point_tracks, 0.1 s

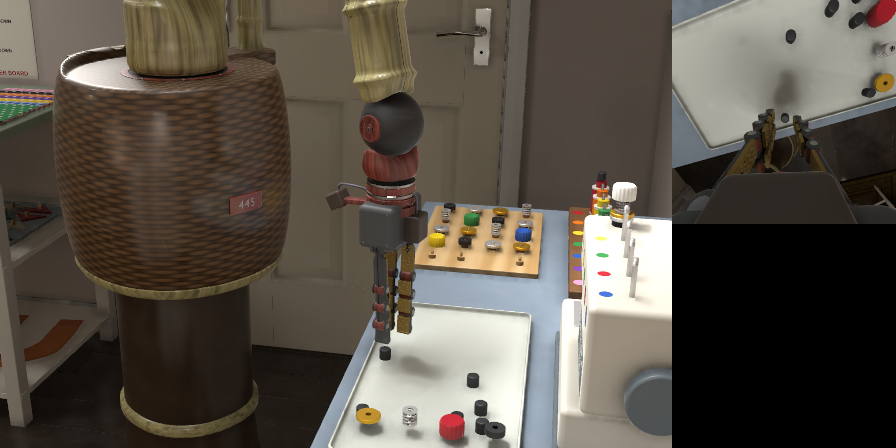R 73 134 1250, 1 94 33, -48 30 -83, 29. Base. Camera 608, -1 -94 -34
0: (389.4, 239.2, 1.210)
1: (396.1, 314.9, 1.270)
2: (380.6, 328.8, 1.230)
base: (0.000, 0.000, 0.000)

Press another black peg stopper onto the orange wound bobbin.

0: (388.4, 242.5, 1.211)
1: (394.9, 318.1, 1.271)
2: (379.5, 332.0, 1.230)
